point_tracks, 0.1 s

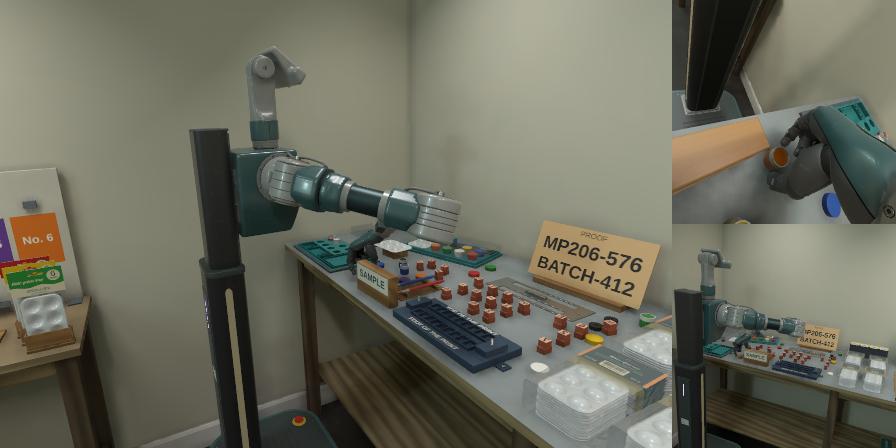R 80 144 1259, 3 97 25, -92 -7 39, 24, tips 15 20 125, 15 73 125, 7 44 74, -10 40 66, -21 39 60. Base. Camera 488, -4 -97 -25
0: (360.6, 232.5, 1.229)
1: (368.2, 271.4, 1.250)
2: (354.6, 269.7, 1.267)
3: (0.015, 0.020, 0.125)
4: (0.015, 0.073, 0.125)
5: (0.007, 0.044, 0.074)
6: (-0.010, 0.040, 0.066)
7: (-0.021, 0.039, 0.060)
base: (0.000, 0.000, 0.000)

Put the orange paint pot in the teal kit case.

0: (360.6, 232.5, 1.229)
1: (366.6, 271.2, 1.252)
2: (356.1, 269.9, 1.265)
3: (0.016, 0.026, 0.125)
4: (0.015, 0.068, 0.125)
